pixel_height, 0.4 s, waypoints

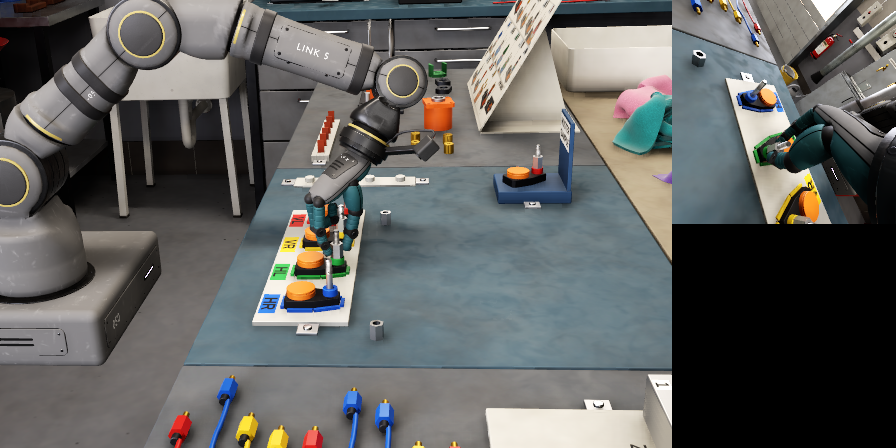R -17 426 1013, 1 100 0, -88 0 -48, 7, tips 14 25 105, 14 51 106, 5 38 53. Base. Camera 469, -1 37 93, 100 4 0

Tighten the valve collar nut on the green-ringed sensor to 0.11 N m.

R334244043500412501508t499495500i499507499m500500506 B500500500
